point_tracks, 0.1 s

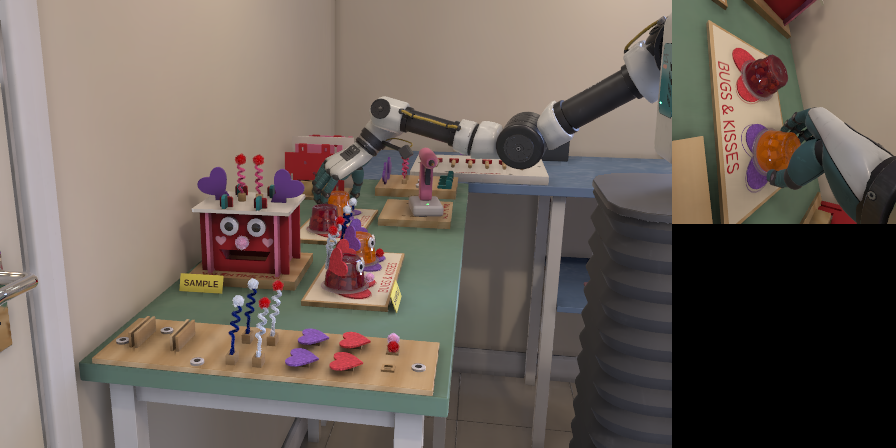R 4 -51 1664, -19 83 53, -84 14 -53, 61, tips 15 8 125, 21 86 125, 4 84 124, -12 79 121, -28 87 109. Base. Camera 434, 0 -96 -27
0: (347.3, 155.4, 1.600)
1: (351.4, 198.8, 1.685)
2: (321.8, 203.3, 1.642)
3: (0.015, 0.008, 0.125)
4: (0.021, 0.086, 0.125)
5: (0.004, 0.084, 0.124)
6: (-0.012, 0.079, 0.121)
7: (-0.028, 0.087, 0.109)
base: (0.000, 0.000, 0.000)

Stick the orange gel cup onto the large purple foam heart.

0: (347.2, 155.4, 1.600)
1: (350.9, 198.8, 1.684)
2: (322.2, 203.2, 1.643)
3: (0.015, 0.011, 0.125)
4: (0.021, 0.083, 0.125)
5: (0.004, 0.081, 0.125)
6: (-0.012, 0.077, 0.121)
7: (-0.027, 0.085, 0.109)
